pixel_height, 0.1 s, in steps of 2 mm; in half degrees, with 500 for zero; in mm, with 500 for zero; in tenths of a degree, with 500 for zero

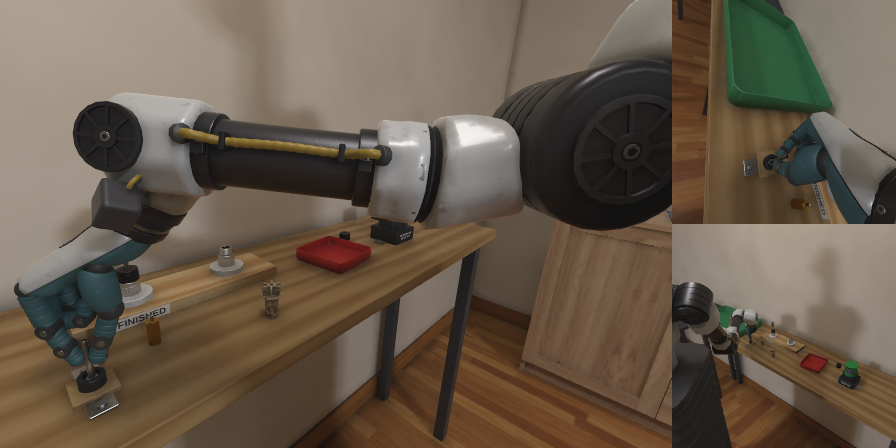R -238 223 273, 0 100 0, -98 0 -17, 0, tips 15 38 125, 17 55 126, 6 44 70, -9 40 63, -21 40 57. Base. Camera 1068, 1 28 96, 100 -4 0

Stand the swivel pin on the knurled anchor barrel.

R082340428t501505499i501495499m500500500r499501499l500500500
